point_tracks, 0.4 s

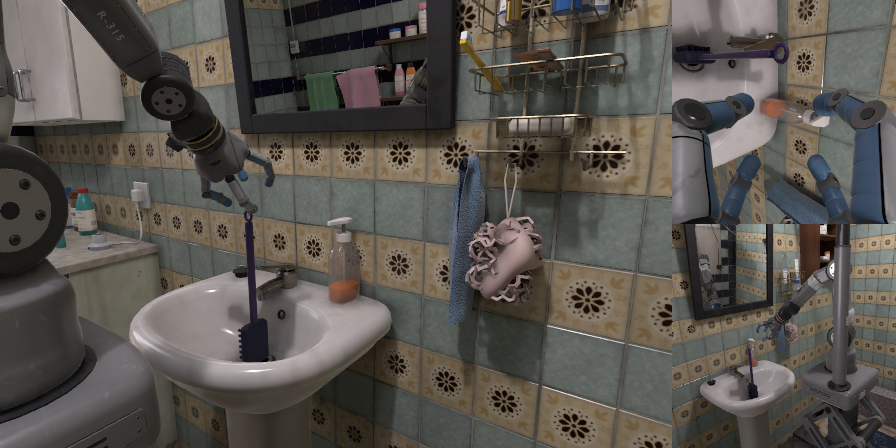R -152 -57 719, 28 52 81, 90 -43 -3, 63, tips 0 -38 123, 38 0 123, 0 38 123, -38 0 123. Camera 1142, -2 -98 -21
0: (209.7, 142.8, 0.622)
1: (224.7, 200.5, 0.720)
2: (267.7, 179.4, 0.717)
3: (0.000, -0.038, 0.123)
4: (0.038, 0.000, 0.123)
5: (0.000, 0.038, 0.123)
6: (-0.038, 0.000, 0.123)

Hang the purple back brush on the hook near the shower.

0: (187.8, 165.0, 0.669)
1: (211.3, 215.9, 0.769)
2: (249.5, 189.1, 0.764)
3: (0.000, -0.039, 0.123)
4: (0.040, 0.000, 0.123)
5: (0.000, 0.040, 0.123)
6: (-0.040, 0.000, 0.123)
